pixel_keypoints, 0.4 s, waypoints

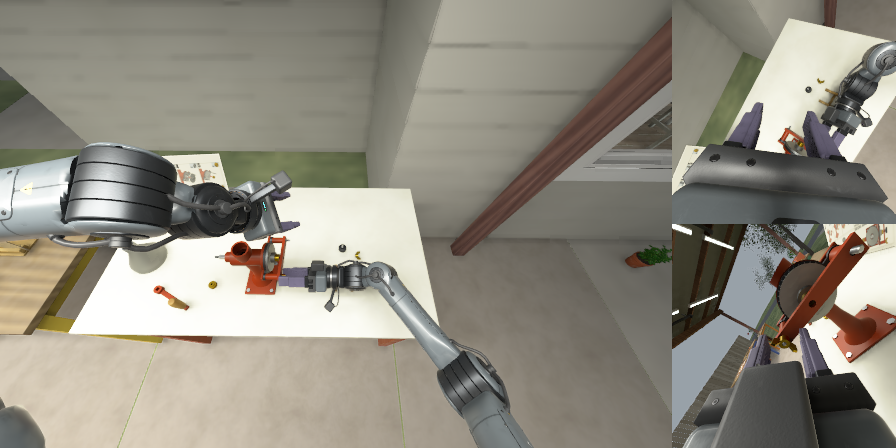R -149 155 657, -100 -1 -1, -1 -20 98, 44. L -107 -28 490, 35 -6 94, 32 94 -6, 57. Base. Camera 829, 0 -53 -85

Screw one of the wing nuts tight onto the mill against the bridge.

R489577500447593524450561478 L412480500 B500500500
